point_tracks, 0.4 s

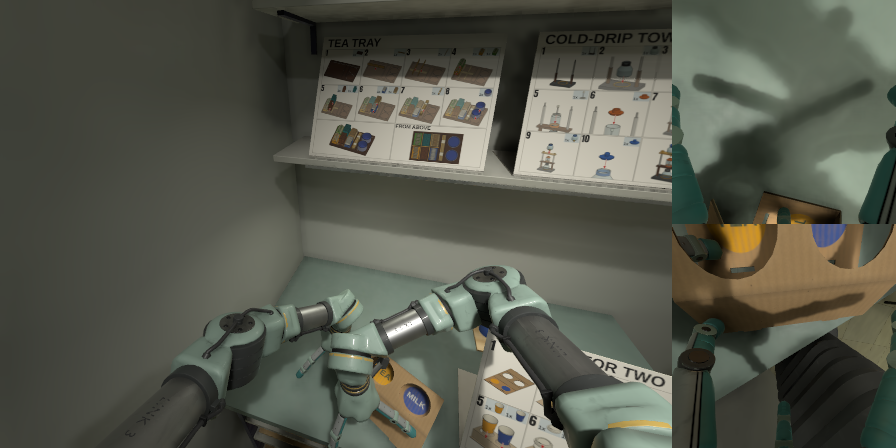R 55 445 565, 11 88 46, 21 44 -88, 142, tips 0 -80 147, 97 56 127, -71 41 146. L -13 397 750, -14 80 59, -9 -60 79, 142, tips 0 109 127, 96 -55 129, -99 -57 125. Base. Camera 750, 0 -84 -54
0: (355.1, 388.7, 0.509)
1: (349.8, 383.2, 0.636)
2: (370.9, 464.7, 0.494)
3: (0.000, -0.080, 0.147)
4: (0.097, 0.056, 0.127)
5: (-0.071, 0.041, 0.146)
10: (336.5, 333.2, 0.679)
11: (328.9, 329.2, 0.814)
12: (333.1, 384.5, 0.685)
13: (0.000, 0.109, 0.127)
14: (0.096, -0.055, 0.129)
15: (-0.099, -0.057, 0.125)
base: (0.000, 0.000, 0.000)

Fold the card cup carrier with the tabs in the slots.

0: (367.8, 383.9, 0.529)
1: (355.1, 381.1, 0.653)
2: (392.2, 451.8, 0.519)
10: (341.4, 338.6, 0.670)
11: (328.4, 330.2, 0.805)
12: (332.7, 388.0, 0.683)
13: (0.000, 0.109, 0.128)
14: (0.096, -0.055, 0.128)
15: (-0.078, -0.045, 0.140)
